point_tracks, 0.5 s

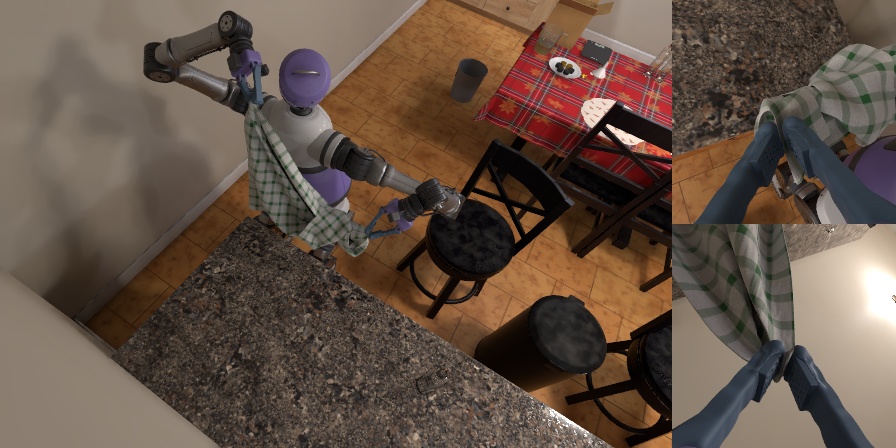R -211 -321 1041, 27 96 -9, 69 -26 -67, 2. L 102 24 1166, -74 49 46, -60 -78 -14, 2. Camera 1249, 11 -53 -84
0: (242.9, 58.1, 1.052)
1: (252.2, 102.2, 1.049)
2: (256.8, 98.2, 1.034)
10: (403.5, 210.5, 1.111)
11: (367.7, 228.3, 1.164)
12: (372.1, 234.1, 1.168)

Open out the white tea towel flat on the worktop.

0: (247.4, 72.1, 1.089)
1: (255.4, 115.2, 1.089)
2: (259.7, 112.2, 1.075)
10: (442.4, 185.8, 1.010)
11: (404.4, 214.8, 1.037)
12: (409.7, 220.4, 1.037)
